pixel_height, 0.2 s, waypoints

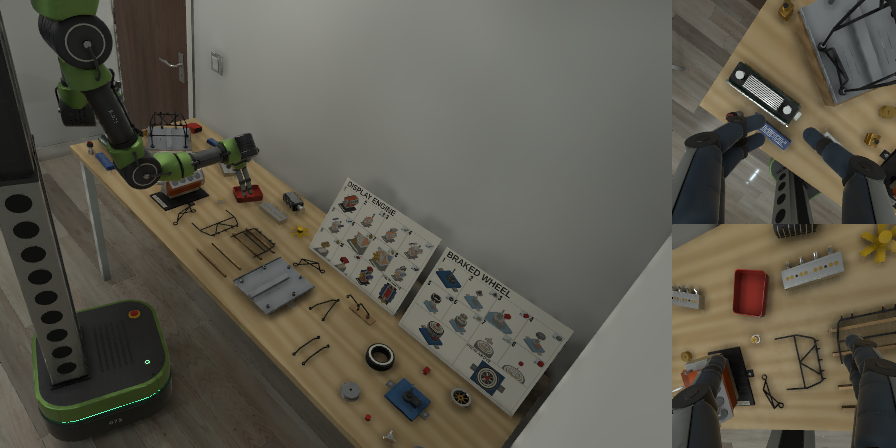R -207 965 1482, 4 96 28, 60 20 -78, 126, tips 0 -75 146, 12 74 147, -12 74 147. L -752 960 1796, 1 97 23, 97 4 -23, 41, tips 0 30 146, 12 -28 147, -12 -28 147. Base. Camera 1153, 10 60 80, 99 -16 0

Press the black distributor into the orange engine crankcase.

R237178188500500500500 L091128125486480497501t500500500i500500500m500500500 B500500500
